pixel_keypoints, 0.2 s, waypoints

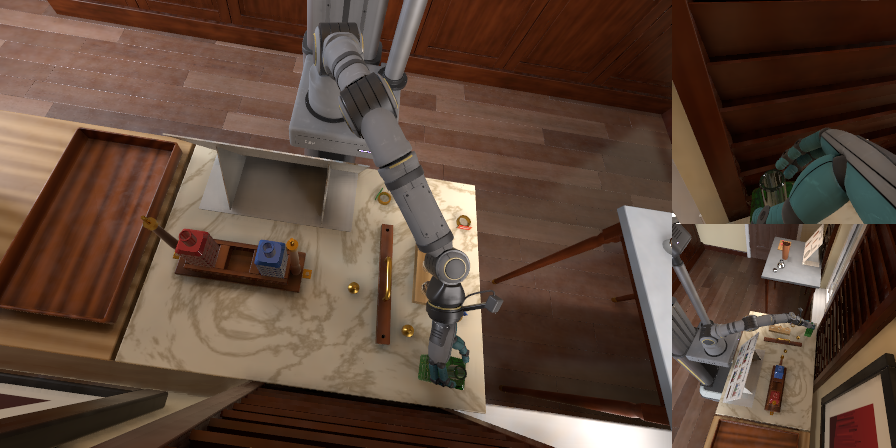R 233 282 607, 51 74 44, -67 66 -33, 43, tips 13 10 105, 18 65 105, 4 65 105. Base. Camera 802, 8 -39 -92

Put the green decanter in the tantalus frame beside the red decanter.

R595663506626700503611735507t500503500i500495500m500495500
